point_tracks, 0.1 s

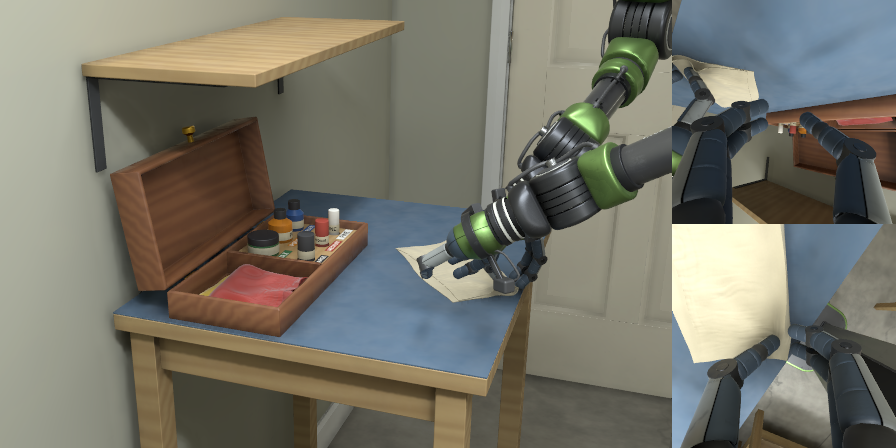R 283 88 1372, 2 83 55, 95 -19 26, 9, tips 0 -13 146, 12 13 147, -12 14 147. L 157 64 1240, -33 41 85, -89 16 -42, 34, tips 0 26 145, 12 -25 146, -12 -25 146. Base. Camera 559, 0 -94 -33
0: (516.6, 215.4, 1.306)
1: (501.4, 279.4, 1.368)
2: (517.6, 275.6, 1.375)
3: (0.000, -0.013, 0.146)
4: (0.012, 0.013, 0.147)
5: (-0.012, 0.014, 0.147)
10: (481.6, 233.9, 1.138)
11: (426.8, 270.2, 1.228)
12: (457.9, 263.5, 1.251)
13: (0.000, 0.026, 0.145)
14: (0.012, -0.025, 0.146)
15: (-0.012, -0.025, 0.146)
base: (0.000, 0.000, 0.000)

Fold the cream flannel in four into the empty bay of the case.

0: (515.1, 216.2, 1.306)
1: (502.6, 279.6, 1.369)
2: (513.6, 277.0, 1.374)
3: (0.000, -0.007, 0.146)
4: (0.012, 0.008, 0.147)
5: (-0.012, 0.008, 0.147)
